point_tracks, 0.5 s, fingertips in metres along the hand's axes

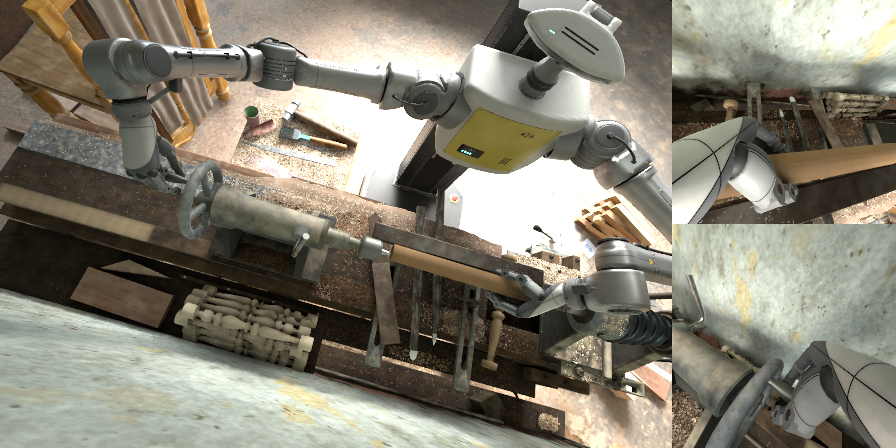R -338 -90 698, 14 41 90, -7 91 -40, 11, tips 16 32 133, 17 69 135, 7 48 70, -11 45 64. L 384 138 792, -59 -44 68, 26 -90 -36, 27, tips 15 -29 134, 25 -76 136, 6 -69 135, -11 -64 131. Camera 1717, 11 -31 -95
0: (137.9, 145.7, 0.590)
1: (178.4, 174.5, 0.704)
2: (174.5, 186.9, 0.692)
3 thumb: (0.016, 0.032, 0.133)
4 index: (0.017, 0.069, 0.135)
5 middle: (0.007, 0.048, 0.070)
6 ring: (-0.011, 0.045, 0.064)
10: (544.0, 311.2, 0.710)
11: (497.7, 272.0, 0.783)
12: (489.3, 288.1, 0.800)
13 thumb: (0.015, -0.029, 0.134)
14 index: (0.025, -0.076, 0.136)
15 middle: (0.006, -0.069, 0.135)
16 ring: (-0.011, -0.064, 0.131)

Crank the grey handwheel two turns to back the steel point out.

0: (138.0, 146.0, 0.590)
1: (179.4, 171.7, 0.707)
2: (173.7, 190.1, 0.689)
3 thumb: (0.014, 0.020, 0.134)
4 index: (0.016, 0.079, 0.136)
5 middle: (0.006, 0.045, 0.080)
6 ring: (-0.011, 0.043, 0.072)
10: (544.6, 311.4, 0.710)
11: (496.7, 274.9, 0.785)
12: (491.1, 285.7, 0.796)
13 thumb: (0.016, -0.035, 0.133)
14 index: (0.024, -0.066, 0.134)
15 middle: (0.006, -0.068, 0.134)
16 ring: (-0.011, -0.065, 0.131)
